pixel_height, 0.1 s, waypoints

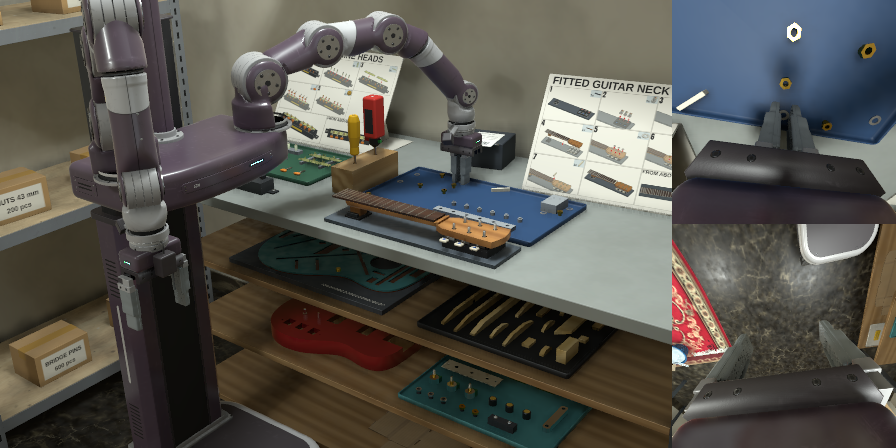R -336 681 1282, 0 100 0, 63 0 77, 94. L 286 749 2056, 0 100 0, -76 0 65, 15. Base. Camera 767, -2 39 92, 100 5 0

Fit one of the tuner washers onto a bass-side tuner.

R158308087 L460178016500501500499 B500500500
